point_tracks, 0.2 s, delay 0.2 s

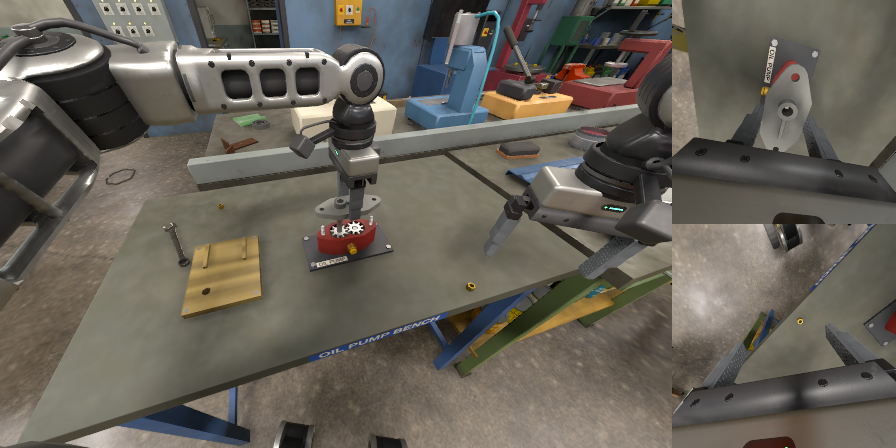R 284 46 313, 0 73 69, -95 -22 23, 110. L 25 -40 433, 0 73 68, -29 -65 70, 55. Base. Head 7 43. Camera 391, 0 -73 -69
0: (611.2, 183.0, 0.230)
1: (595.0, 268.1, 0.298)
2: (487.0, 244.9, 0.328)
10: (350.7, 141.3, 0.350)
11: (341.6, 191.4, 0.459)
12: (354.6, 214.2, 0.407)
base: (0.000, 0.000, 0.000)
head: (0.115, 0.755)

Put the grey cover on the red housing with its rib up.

0: (611.8, 183.1, 0.230)
1: (595.5, 268.3, 0.298)
2: (487.4, 245.0, 0.327)
10: (350.4, 146.0, 0.356)
11: (342.4, 195.7, 0.460)
12: (353.2, 215.6, 0.415)
